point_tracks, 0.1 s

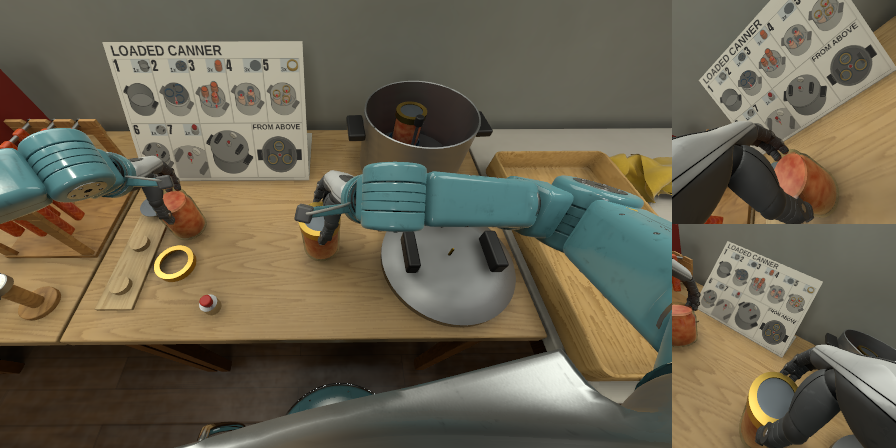R -25 -10 494, -34 54 77, -5 -83 56, 68, tips 15 5 125, 24 89 126, 6 88 125. L -333 -45 550, 0 57 82, 26 79 -55, 70, tips 16 -4 125, 23 -89 125, 6 -89 125. Base. Camera 1321, 0 -57 -82
0: (345.7, 171.8, 0.402)
1: (322.0, 238.5, 0.469)
2: (320.8, 198.6, 0.519)
3: (0.015, 0.005, 0.125)
4: (0.024, 0.089, 0.126)
5: (0.006, 0.088, 0.125)
10: (133.3, 154.3, 0.452)
11: (167.9, 218.0, 0.526)
12: (171.1, 184.5, 0.575)
13: (0.016, -0.004, 0.125)
14: (0.023, -0.089, 0.125)
15: (0.006, -0.089, 0.125)
base: (0.000, 0.000, 0.000)

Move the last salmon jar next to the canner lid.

0: (356.0, 146.6, 0.388)
1: (329.9, 215.3, 0.460)
2: (328.2, 182.8, 0.501)
3: (0.016, 0.029, 0.123)
4: (0.023, 0.078, 0.125)
5: (0.006, 0.076, 0.123)
10: (133.4, 154.1, 0.451)
11: (168.1, 216.5, 0.527)
12: (171.1, 185.5, 0.573)
13: (0.015, -0.005, 0.125)
14: (0.023, -0.088, 0.125)
15: (0.006, -0.088, 0.125)
